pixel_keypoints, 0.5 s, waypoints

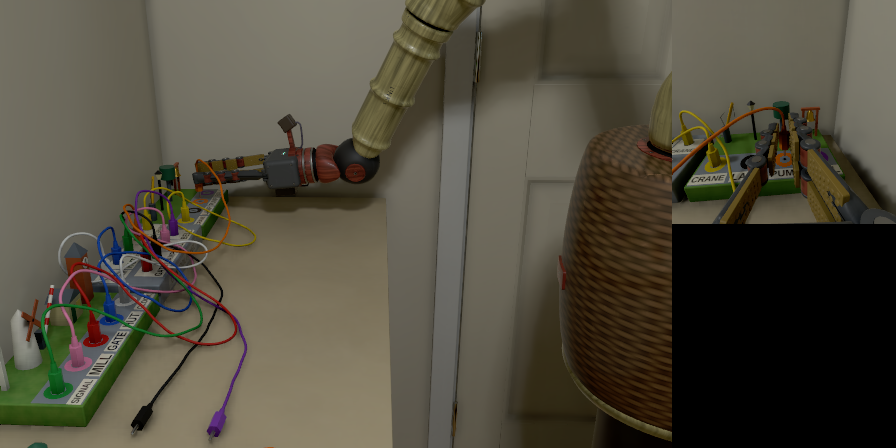R -237 -88 1214, -99 8 15, 11 -37 92, 13. Base. Camera 433, -1 -93 -36

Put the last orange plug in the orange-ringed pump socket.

R434426503369437507372432498 B500500500
